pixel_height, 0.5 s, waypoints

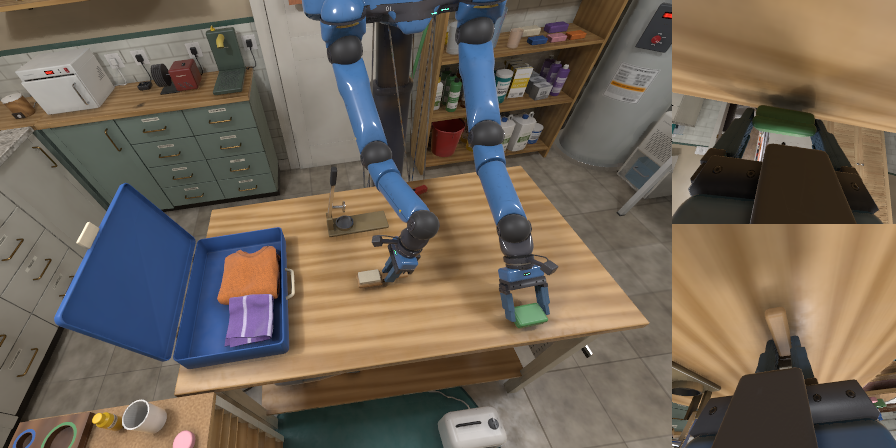R 91 807 488, -34 94 -4, 13 0 -99, 21. L 434 802 352, 12 68 -72, 99 0 17, 81. Base. Camera 837, -6 75 65, 100 8 0

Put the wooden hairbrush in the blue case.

R390248159500500500494 L547287164500500500494 B500500500
